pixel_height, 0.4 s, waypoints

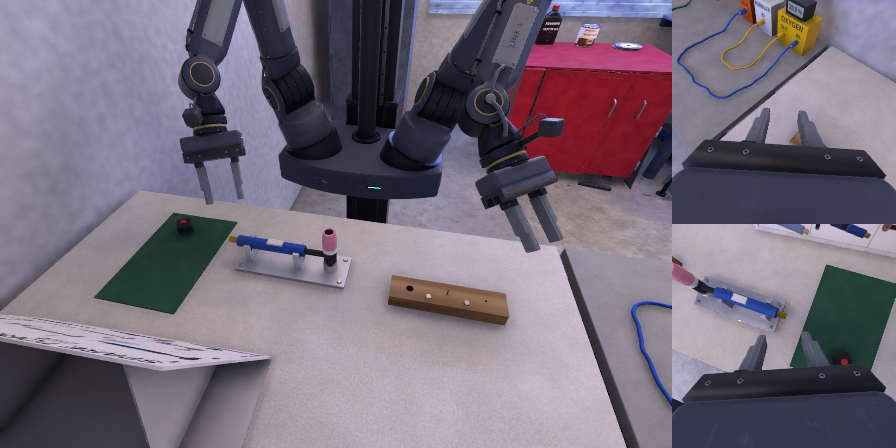R -233 403 561, 14 86 -49, -98 5 -20, 50. L 311 369 387, 34 62 -71, -90 0 -44, 40. Base. Camera 519, -1 65 76, 100 2 0

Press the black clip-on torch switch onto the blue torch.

R177189093459488493504 L541238150 B500500500
